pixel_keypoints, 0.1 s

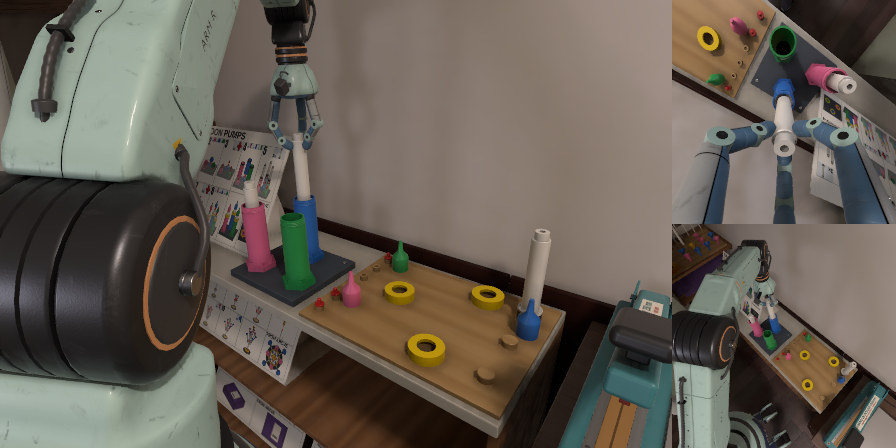R -75 -165 824, 5 92 39, -78 -21 59, 22, tips 0 -19 145, 17 10 145, -15 10 144. Base. Camera 448, -5 -92 -40

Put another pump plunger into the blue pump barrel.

R459314519469405523459403512t500515492i477488485m523489486 B500500500
